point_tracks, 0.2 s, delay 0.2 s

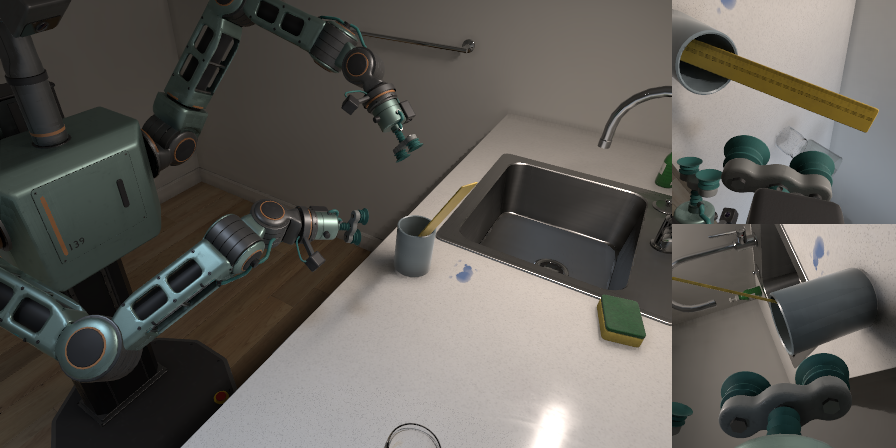R 48 6 899, 89 3 45, -27 84 48, 40. L 140 -134 883, 46 89 -9, 35 -27 -90, 40. Camera 672, 0 -81 -58
0: (302.7, 224.2, 0.845)
1: (364.4, 213.0, 0.884)
2: (355.4, 238.7, 0.913)
10: (379.3, 98.4, 0.894)
11: (416.4, 146.0, 0.856)
12: (400.9, 158.8, 0.910)

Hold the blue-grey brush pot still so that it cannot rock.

done
